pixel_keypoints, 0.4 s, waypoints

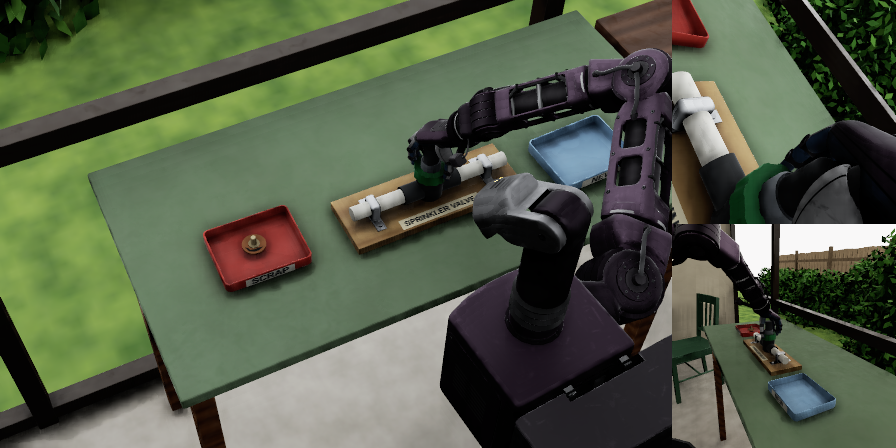R 168 -101 1743, 3 63 78, -78 -47 41, 53, tips 12 7 105, 17 72 105, 2 72 105, -10 66 102, -23 68 92. Base. Camera 1388, -2 -63 -78

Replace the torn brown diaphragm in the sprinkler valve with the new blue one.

R596340500596430498589394502t503508500i500494500m501495500r500498500l500500500 B500500500
